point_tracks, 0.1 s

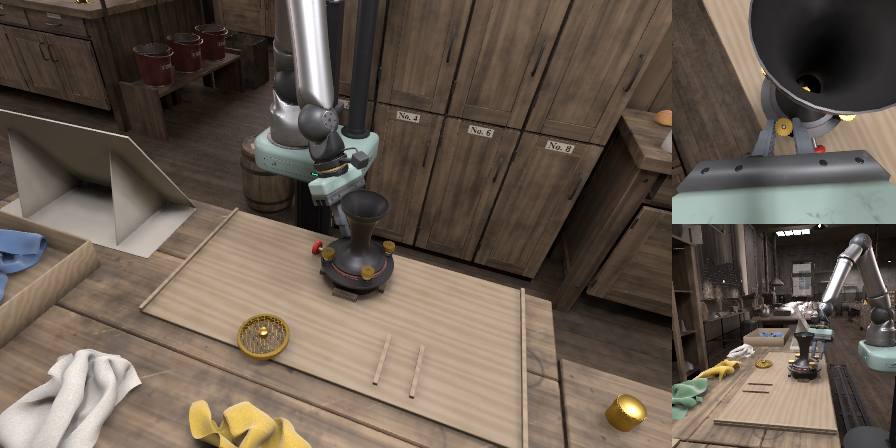R 30 7 830, 29 90 33, -66 44 -61, 24. Camera 610, 6 -78 -62
0: (332.9, 172.3, 0.790)
1: (356.2, 221.7, 0.843)
2: (342.8, 231.0, 0.816)

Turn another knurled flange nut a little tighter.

0: (338.1, 170.0, 0.798)
1: (355.8, 224.0, 0.837)
2: (341.4, 228.9, 0.821)
